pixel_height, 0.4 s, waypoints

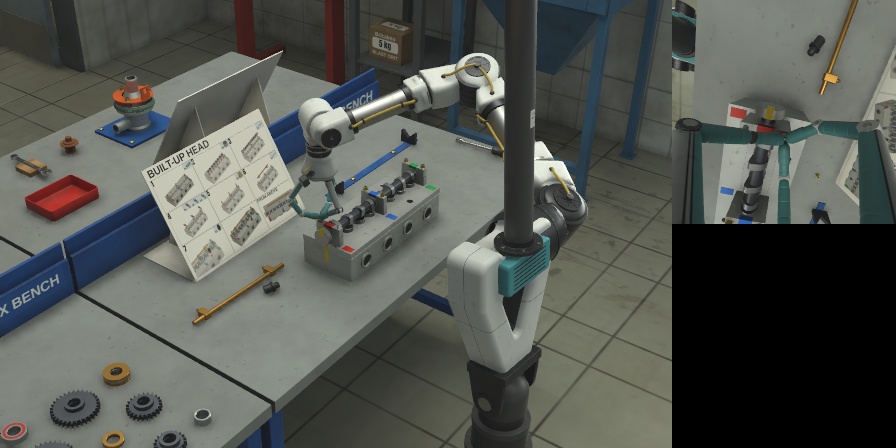R -55 1267 1945, 0 100 0, -58 0 81, 4, tips 0 -6 165, 8 5 167, -8 5 167. Base. Camera 1388, -1 54 84, 100 2 0

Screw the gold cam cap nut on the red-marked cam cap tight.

R321225120501626500496t500504499i488495493m513493491
